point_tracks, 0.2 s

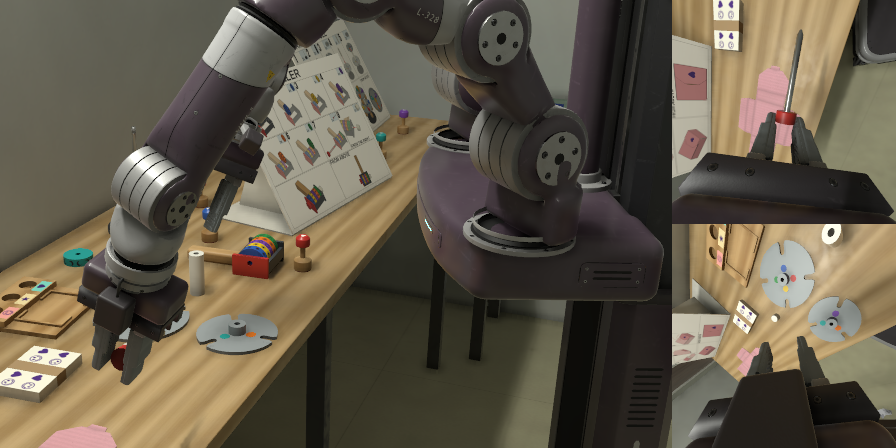R -195 -9 1286, -39 92 8, 76 27 59, 37. L -231 146 963, -29 80 53, 89 42 -15, 25. Base. Camera 643, 2 -93 -36
0: (230.0, 138.3, 1.277)
1: (180.2, 210.9, 1.269)
2: (214.5, 222.1, 1.303)
10: (136.6, 273.6, 0.899)
11: (135.4, 369.9, 0.960)
12: (99.3, 351.1, 0.966)
base: (0.000, 0.000, 0.000)

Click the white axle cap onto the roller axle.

0: (222.8, 153.0, 1.256)
1: (170.1, 224.7, 1.260)
2: (205.4, 233.2, 1.300)
10: (127.5, 282.0, 0.883)
11: (114.6, 378.4, 0.939)
12: (98.4, 369.7, 0.943)
